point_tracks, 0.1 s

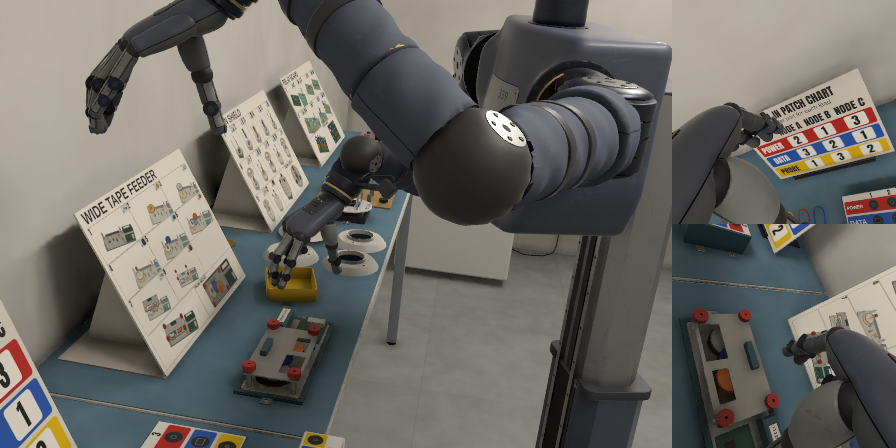R -47 86 1345, -7 94 34, -82 14 -56, 96, tips 15 -12 123, 24 105 124, 6 106 125, -10 40 66, -22 39 60. L -182 -107 815, -7 93 35, 99 3 12, 96, tips 15 12 123, 21 -106 124, 4 -106 125, -13 -107 122, -28 -104 102. Base. Camera 699, 7 -93 -35
0: (311.6, 207.1, 1.304)
1: (335.1, 267.2, 1.378)
2: (278.4, 279.3, 1.313)
3: (0.015, -0.012, 0.123)
4: (0.024, 0.105, 0.124)
5: (0.006, 0.106, 0.125)
6: (-0.010, 0.040, 0.066)
7: (-0.022, 0.039, 0.060)
10: (159.1, 0.5, 0.773)
11: (216.2, 122.6, 0.822)
12: (102.3, 117.3, 0.808)
13: (0.015, 0.012, 0.123)
14: (0.021, -0.106, 0.124)
15: (0.004, -0.106, 0.125)
16: (-0.013, -0.107, 0.122)
17: (-0.028, -0.104, 0.102)
base: (0.000, 0.000, 0.000)

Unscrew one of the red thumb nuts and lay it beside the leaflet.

0: (312.3, 209.2, 1.304)
1: (335.1, 270.1, 1.374)
2: (279.3, 279.8, 1.319)
3: (0.015, -0.002, 0.124)
4: (0.024, 0.092, 0.125)
5: (0.006, 0.096, 0.125)
7: (-0.021, 0.039, 0.060)
10: (159.5, 0.3, 0.773)
11: (216.3, 122.5, 0.822)
12: (102.4, 116.9, 0.808)
